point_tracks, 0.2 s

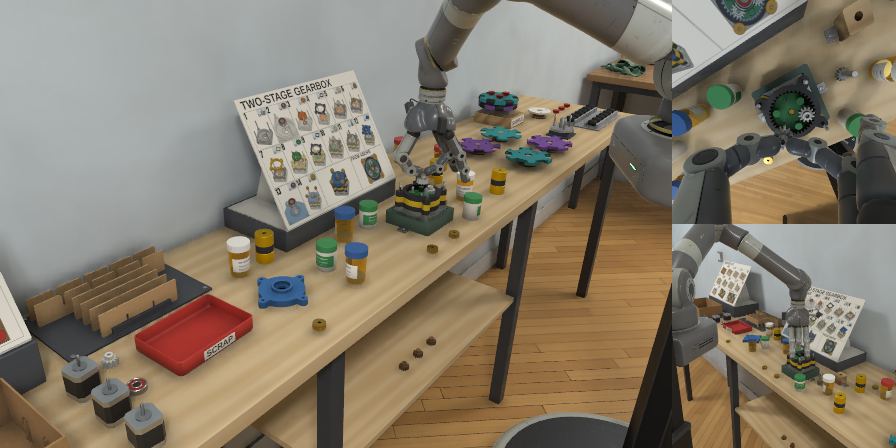R 205 -116 1423, -4 90 43, 94 -12 34, 6, tips 0 -16 158, 30 106 172, 0 13 160, -30 97 176. Base. Camera 647, 1 -90 -44
0: (427.8, 123.8, 1.371)
1: (417.4, 174.0, 1.419)
2: (427.1, 173.0, 1.427)
3: (0.000, -0.016, 0.158)
4: (0.030, 0.106, 0.172)
5: (0.000, 0.013, 0.160)
6: (-0.030, 0.097, 0.176)
base: (0.000, 0.000, 0.000)

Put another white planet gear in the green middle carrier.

0: (427.7, 128.1, 1.376)
1: (418.1, 177.6, 1.426)
2: (426.0, 177.2, 1.431)
3: (0.000, -0.013, 0.156)
4: (0.030, 0.108, 0.171)
5: (0.000, 0.008, 0.157)
6: (-0.030, 0.096, 0.176)
